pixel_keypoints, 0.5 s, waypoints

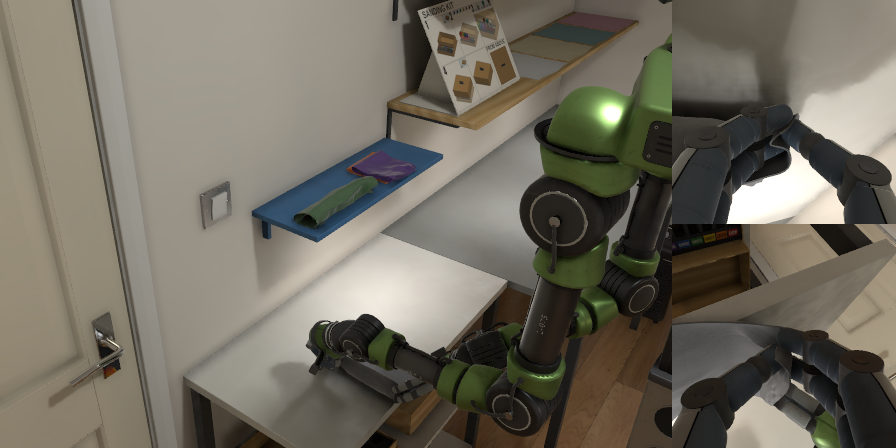R 142 369 1454, -83 50 26, -31 -1 -95, 0, tips 0 -5 146, 12 4 147, -12 4 148. L -27 312 1545, -10 51 85, -86 -47 18, 0, tips 0 6 146, 12 -3 147, -12 -4 148. Camera 1093, 1 -87 -50

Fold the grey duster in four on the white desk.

R620693509574726510572729510t500513494i500490495m500488495 L504647512493674510500681509t500487493i500509496m500511495
